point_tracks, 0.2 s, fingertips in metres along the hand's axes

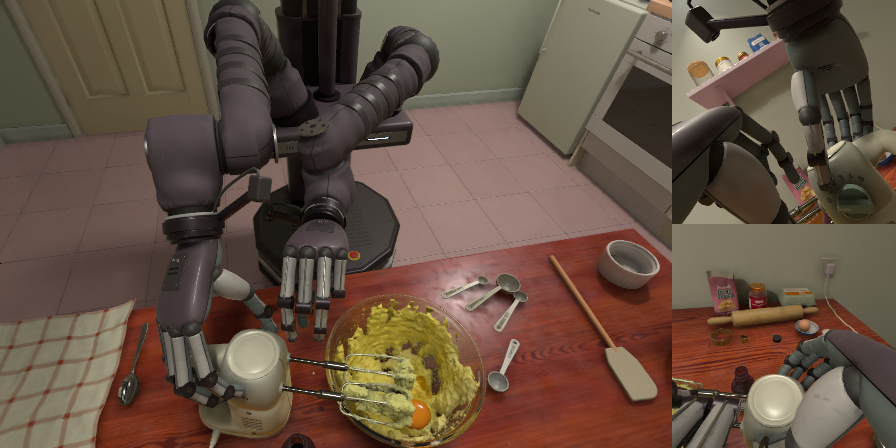R -100 154 453, 44 76 48, -37 64 -67, 68, tips 17 3 140, 22 84 141, 4 89 140, -13 85 136, -27 84 121. L -47 131 459, -7 98 -19, 7 19 98, 62, tips 21 43 127, 20 -44 137, 5 -24 86, -12 -48 134, -21 -30 56. Camera 586, 3 -71 -70
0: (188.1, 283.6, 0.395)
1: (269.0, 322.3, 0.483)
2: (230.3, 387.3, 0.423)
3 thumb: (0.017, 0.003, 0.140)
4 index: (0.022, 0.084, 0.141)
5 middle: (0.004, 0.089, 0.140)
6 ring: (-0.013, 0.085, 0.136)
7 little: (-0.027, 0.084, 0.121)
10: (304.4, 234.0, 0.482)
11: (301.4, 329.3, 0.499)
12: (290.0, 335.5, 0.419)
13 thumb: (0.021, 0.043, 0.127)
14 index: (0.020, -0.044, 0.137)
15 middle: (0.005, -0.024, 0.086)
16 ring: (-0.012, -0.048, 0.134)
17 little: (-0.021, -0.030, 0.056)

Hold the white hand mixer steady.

0: (190.4, 286.3, 0.400)
1: (267.2, 328.8, 0.483)
2: (235.5, 382.3, 0.434)
3 thumb: (0.019, 0.059, 0.124)
4 index: (0.020, 0.050, 0.132)
5 middle: (0.005, 0.071, 0.136)
6 ring: (-0.012, 0.076, 0.135)
7 little: (-0.027, 0.083, 0.121)
10: (304.7, 233.9, 0.482)
11: (301.7, 329.1, 0.500)
12: (290.3, 335.3, 0.420)
14 index: (0.020, -0.044, 0.136)
